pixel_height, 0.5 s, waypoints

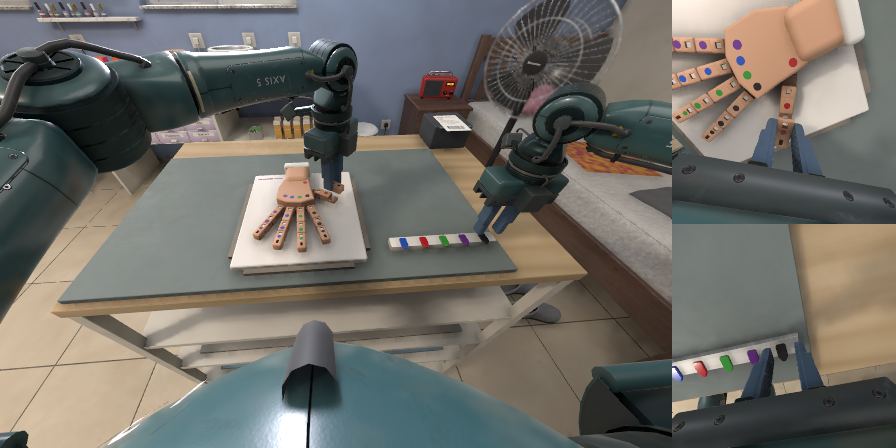R 294 322 310, -1 100 0, 100 1 8, 27. L -7 292 418, 0 100 0, 57 0 82, 19. Base. Head -4 45. Camera 375, 0 71 70, 100 0 0

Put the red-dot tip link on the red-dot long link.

R488225054500500500500 L335185069500487499481 B500500500 E500500
